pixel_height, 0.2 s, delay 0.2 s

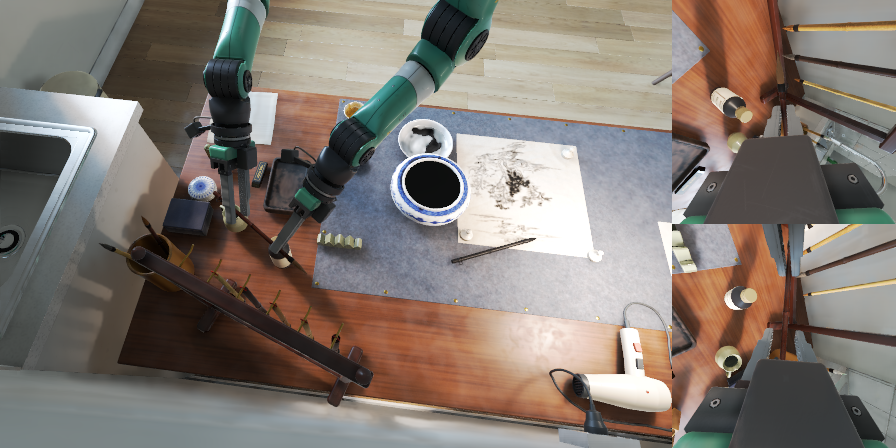R -181 652 309, -4 76 -64, -43 -59 -68, 32. L -100 665 249, -55 68 -48, -35 -71 -61, 8. Base. Camera 868, 1 91 40, 100 -1 0

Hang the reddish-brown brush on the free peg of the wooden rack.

R237212215500500500468 L278244203500500500492
